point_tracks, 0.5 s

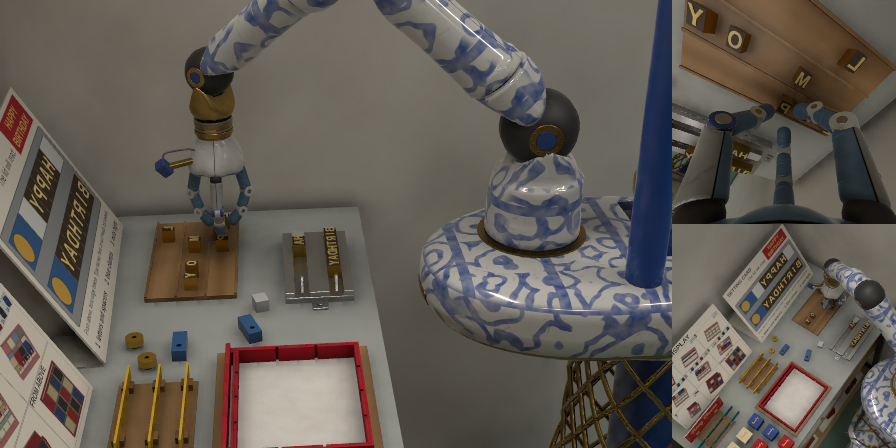R -186 -6 1748, 2 89 45, -5 -45 89, 26, tips 0 -21 146, 18 11 146, -18 10 146. Base. Camera 851, -2 -89 -46
0: (214.5, 150.4, 1.694)
1: (219.3, 225.5, 1.728)
2: (220.4, 212.8, 1.769)
3: (0.000, -0.021, 0.146)
4: (0.018, 0.011, 0.146)
5: (-0.018, 0.010, 0.146)
base: (0.000, 0.000, 0.000)

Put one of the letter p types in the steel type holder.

0: (214.1, 152.7, 1.696)
1: (218.4, 227.7, 1.730)
2: (219.6, 214.9, 1.771)
4: (0.019, 0.011, 0.146)
5: (-0.018, 0.011, 0.146)
